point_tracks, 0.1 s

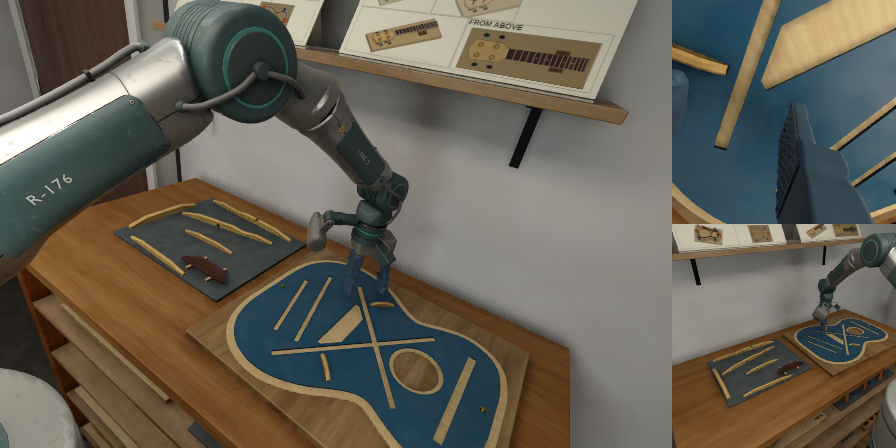R 36 145 769, -22 87 45, -95 -8 -30, 62. Base. Camera 548, 14 -87 -47
0: (364.5, 242.7, 0.715)
1: (367.6, 287.7, 0.782)
2: (333.6, 286.9, 0.757)
base: (0.000, 0.000, 0.000)

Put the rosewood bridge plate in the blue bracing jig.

0: (337.5, 236.2, 0.717)
1: (342.3, 280.6, 0.787)
2: (308.8, 282.5, 0.753)
